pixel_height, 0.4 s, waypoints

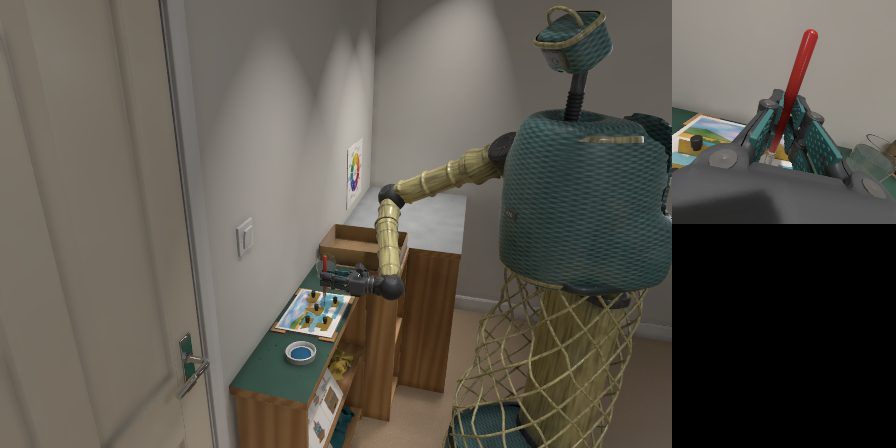R -28 815 1466, -96 0 28, 28 1 96, 12. Camera 944, 0 38 92, 100 -1 0

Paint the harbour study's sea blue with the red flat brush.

R315275130499500500488
